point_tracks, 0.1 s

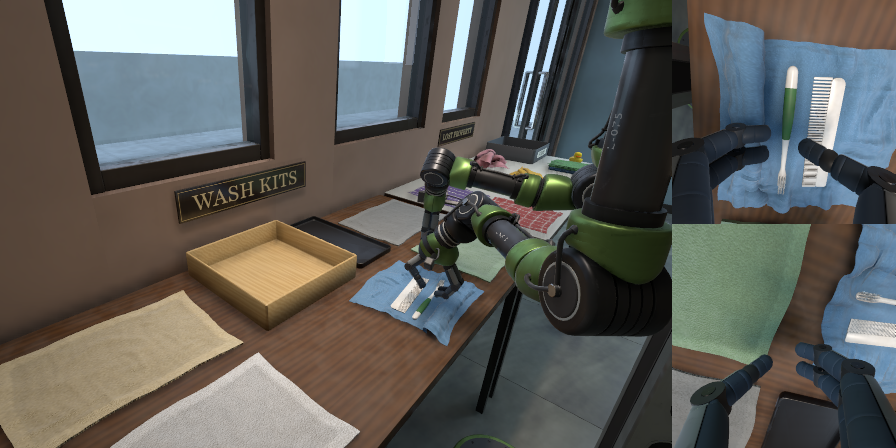R 271 36 1086, -4 91 40, -33 37 -87, 24, tips 0 -21 145, 12 21 147, -12 20 146. L 227 162 895, -6 91 42, -82 -29 50, 26, tips 0 22 130, 12 -21 130, -12 -21 130. Base. Camera 546, 4 -91 -41
0: (433.9, 196.5, 1.037)
1: (428.8, 232.3, 1.105)
2: (427.0, 238.4, 1.067)
3: (0.000, -0.021, 0.145)
4: (0.012, 0.021, 0.147)
5: (-0.012, 0.020, 0.146)
10: (438.1, 246.5, 0.845)
11: (420.3, 286.8, 0.907)
12: (438.5, 294.0, 0.884)
13: (0.000, 0.022, 0.130)
14: (0.012, -0.021, 0.130)
15: (-0.012, -0.021, 0.130)
base: (0.000, 0.000, 0.000)

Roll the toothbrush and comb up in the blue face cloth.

0: (433.9, 196.5, 1.037)
1: (428.8, 232.3, 1.105)
2: (427.0, 238.4, 1.066)
3: (0.000, -0.022, 0.146)
4: (0.012, 0.020, 0.147)
10: (437.0, 248.1, 0.850)
11: (419.5, 288.0, 0.912)
12: (437.5, 295.3, 0.888)
14: (0.012, -0.020, 0.130)
